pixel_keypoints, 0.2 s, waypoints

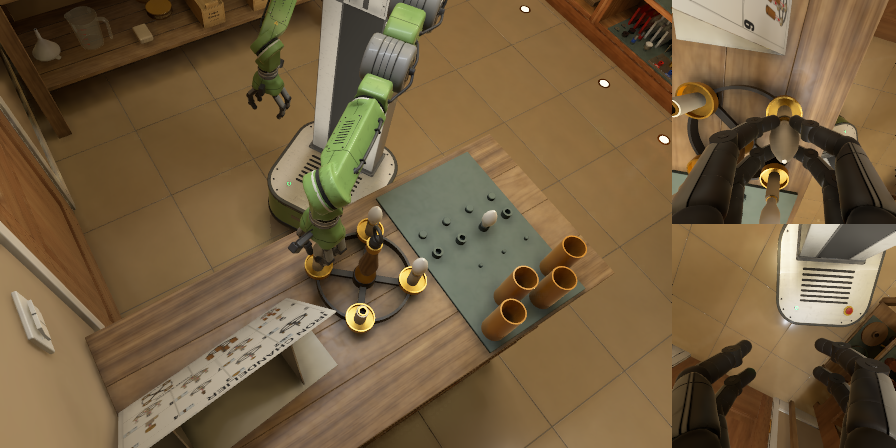R -215 -377 1698, -9 47 88, 92 38 -12, 70, tips 18 -43 147, 18 43 147, -18 43 147, -18 -43 147. L -34 56 1162, -7 47 88, -70 -65 29, 9, tips 19 13 146, 18 -12 146, -18 -12 146, -18 13 146. Base. Camera 2029, 8 -47 -88

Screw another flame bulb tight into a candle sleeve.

R432284500419316500446332500t500500500i500500500m500500500r500500500 L486498500481532499486542500t500500500i500501500m500501499r500499500
